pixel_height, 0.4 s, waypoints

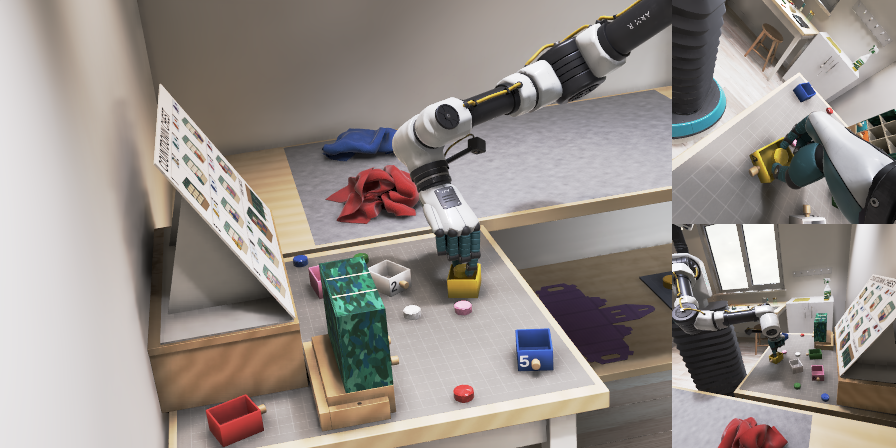R 132 725 1452, 0 100 -1, 37 -1 -93, 13, tips 14 26 124, 15 65 125, 7 43 69, -10 41 60, -22 40 55. Base. Camera 772, -5 40 92, 99 11 0

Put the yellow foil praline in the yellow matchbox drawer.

R463268039500500500499t500500500i500500500m500500500r500500500l500500500 B500500500
